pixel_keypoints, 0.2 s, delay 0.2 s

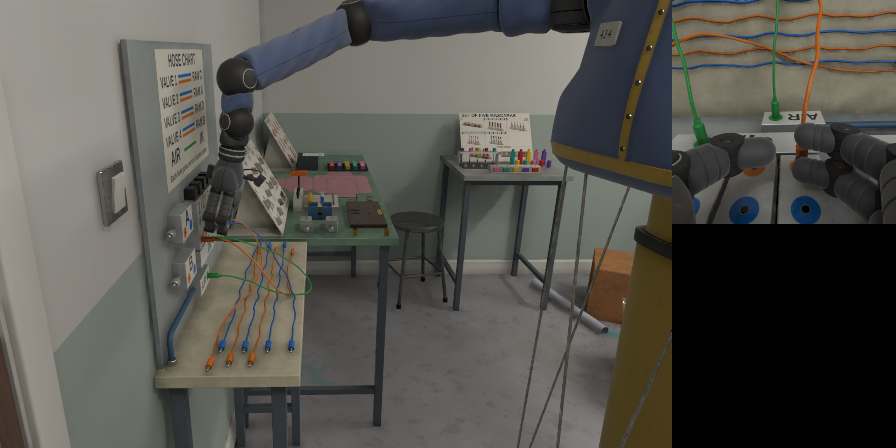R -280 13 1246, -21 92 32, -6 32 -95, 13, tips 0 -18 159, 15 17 160, -15 17 160. Base. Camera 606, 1 -95 -32

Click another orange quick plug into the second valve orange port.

R406424554405485559396492557t500500500i500500500m500499500 B500500500
